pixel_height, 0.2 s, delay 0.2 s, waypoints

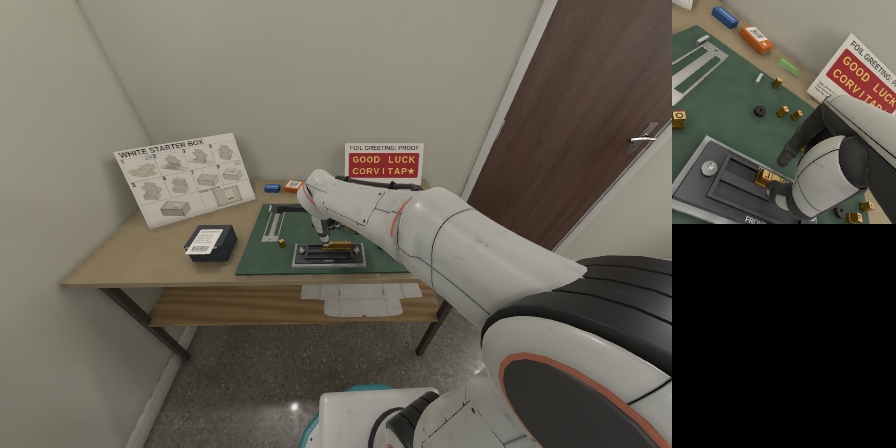R -29 503 536, 3 100 3, 9 -3 100, 10, tips 22 44 176, 22 89 178, 9 62 105, -14 57 94, -30 55 85. Base. Head -3 40. Camera 590, 0 64 77, 100 0 0

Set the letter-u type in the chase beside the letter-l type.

R344235094497592503499t500500500i500500500m500500500r500500499l500500500 B500500500 E502501
